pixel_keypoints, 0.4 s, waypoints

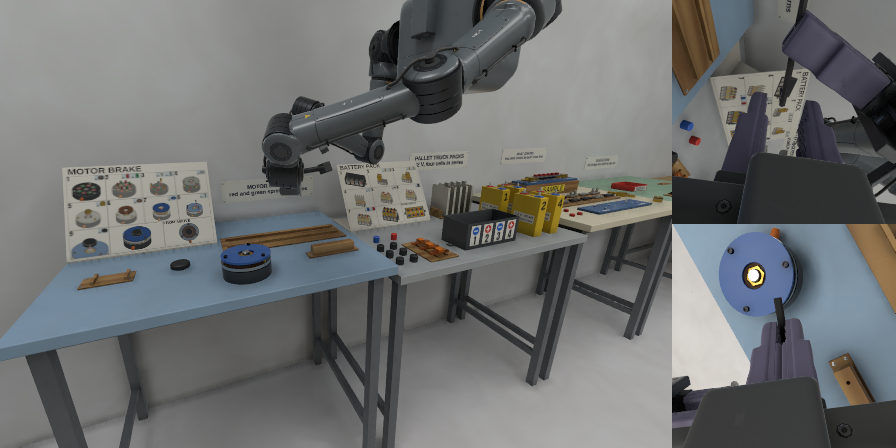R -167 -131 900, -41 91 3, -5 -5 100, 5. L -116 -123 869, -4 -5 100, -1 -100 -5, 26. Base. Camera 1238, 0 -95 -31

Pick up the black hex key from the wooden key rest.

R458373500442431506442431496 L453426500457420500458445500 B500500365
